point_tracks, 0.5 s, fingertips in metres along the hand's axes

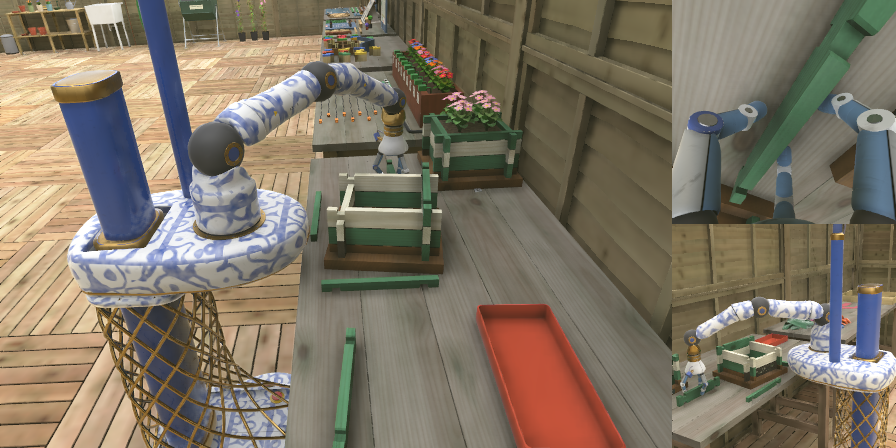R 184 -148 1522, 5 87 49, 100 -4 -3, 62, tips 0 -29 147, 38 22 147, -38 23 147. Base. Camera 661, -5 -87 -49
0: (392.4, 141.7, 1.463)
1: (379.3, 177.8, 1.523)
2: (404.9, 176.6, 1.521)
3 thumb: (0.000, -0.029, 0.147)
4 index: (0.038, 0.022, 0.147)
5 middle: (-0.038, 0.023, 0.147)
base: (0.000, 0.000, 0.000)

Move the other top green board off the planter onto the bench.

0: (393.5, 126.3, 1.427)
1: (380.0, 163.9, 1.487)
2: (406.4, 162.6, 1.485)
4 index: (0.039, 0.022, 0.147)
5 middle: (-0.038, 0.022, 0.147)
